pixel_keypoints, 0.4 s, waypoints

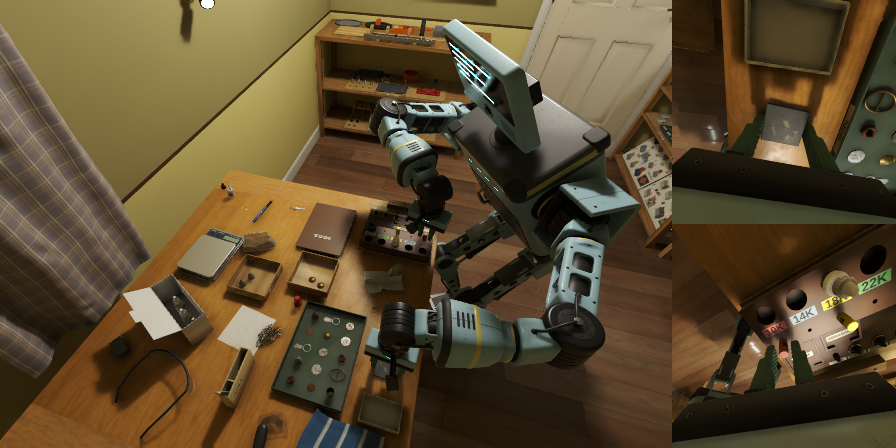R 276 32 1048, 11 55 82, -85 -37 37, 21. L 123 343 819, 1 69 72, -93 -27 26, 54. Base. Camera 843, 0 -69 -72

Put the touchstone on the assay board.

R593478495596517494581507497 L562658466542685470569703469 B500500500
